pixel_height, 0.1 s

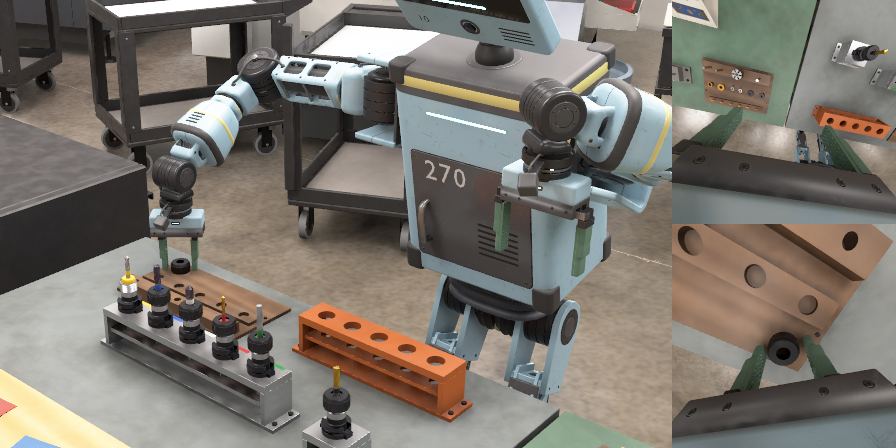R -334 997 2062, 0 100 0, -100 0 1, 53. L 284 620 1319, 0 100 1, -76 -1 65, 110. Base. Camera 1021, 0 40 92, 100 0 0

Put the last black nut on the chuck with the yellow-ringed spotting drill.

R179263025500500500460 L538253401 B500500500
